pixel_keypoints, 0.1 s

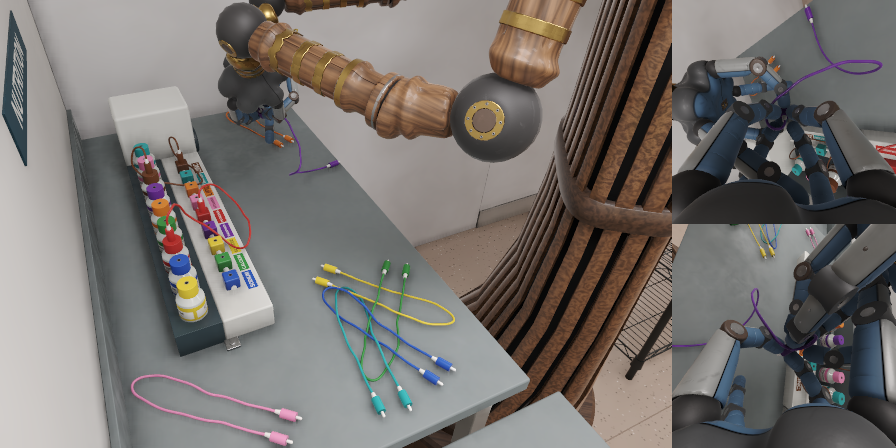R -158 -228 1111, -1 98 -19, -100 -1 0, 6, tips 0 -12 161, 129 0 171, 0 14 161, -116 0 177. L -159 -244 1077, -5 20 98, 75 65 -9, 19, tips 0 18 179, 19 0 179, 0 -20 178, -20 0 179. Base. Camera 1562, 1 -78 -63

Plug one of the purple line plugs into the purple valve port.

R428265499432342500421341500t500516486i500500500m500473477r499500499 L417287502429333503419319502t500495500i496500500m500503500r505500500 B500500500
